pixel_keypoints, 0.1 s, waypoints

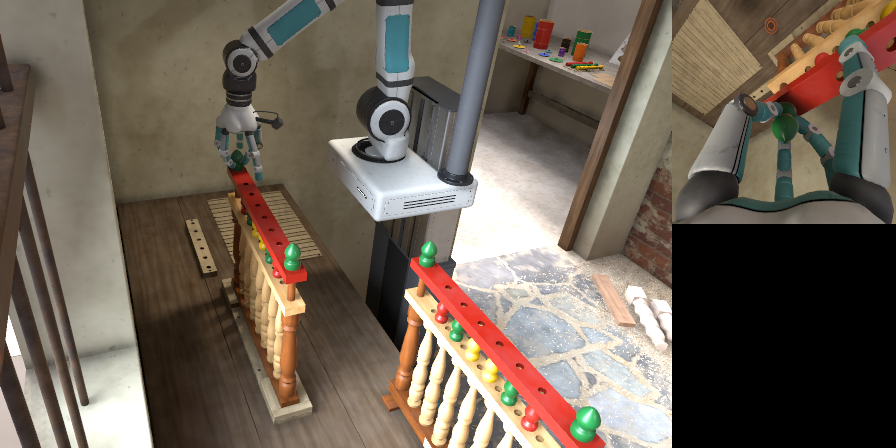R -244 -157 1346, -12 85 52, -92 11 -39, 19, tips 0 -17 144, 90 -29 145, 10 14 145, -10 14 146, -89 -29 145. Base. Camera 1004, 7 -85 -52

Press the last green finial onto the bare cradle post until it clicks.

R401335499406402498397404502t500529478i500500500m484478481r517476480l500500500 B500501500
